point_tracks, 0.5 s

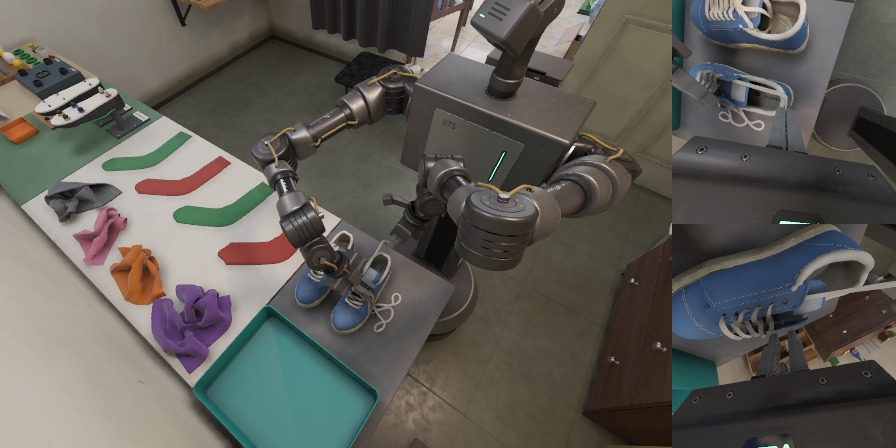R 89 176 857, 65 54 54, 53 -83 19, 12. L 163 55 899, -31 58 75, 57 -52 64, 0. Base. Camera 920, -4 -56 -83
0: (339.4, 267.1, 0.792)
1: (364.5, 292.6, 0.854)
2: (370.6, 282.4, 0.860)
10: (412.8, 217.3, 0.809)
11: (393.4, 240.1, 0.906)
12: (390.2, 244.0, 0.893)
base: (0.000, 0.000, 0.000)

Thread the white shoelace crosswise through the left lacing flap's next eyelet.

0: (346.9, 267.9, 0.763)
1: (362.5, 288.6, 0.851)
2: (368.7, 278.4, 0.857)
10: (412.9, 217.4, 0.809)
11: (393.6, 240.2, 0.905)
12: (390.3, 244.2, 0.892)
